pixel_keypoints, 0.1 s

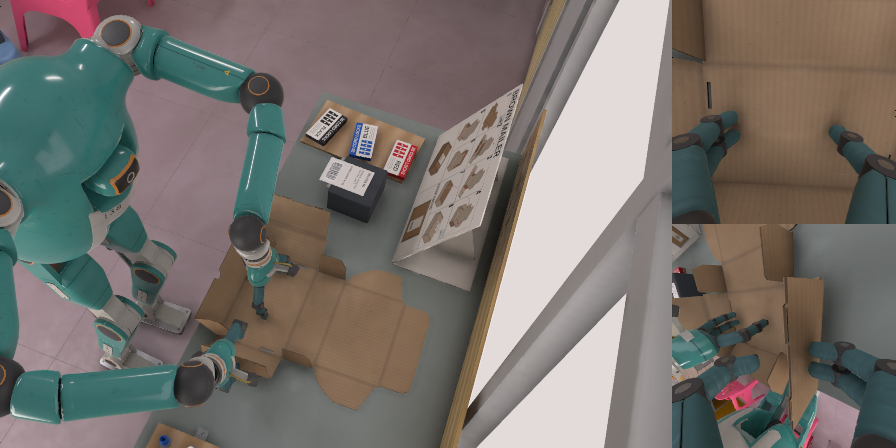R -199 250 1323, 16 -6 98, -30 95 11, 47, tips 0 -32 129, 12 32 131, -12 32 131. L -139 150 1480, 15 56 81, -34 80 -49, 100, tips 0 59 145, 12 -58 147, -12 -57 147. Base. Camera 1358, 6 -53 -84

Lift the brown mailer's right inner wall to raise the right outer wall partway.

R387682504412637502404678504t500501500i500499500m500499500 L426561511428633512447575508t500495502i500500500m500526501 B500500500
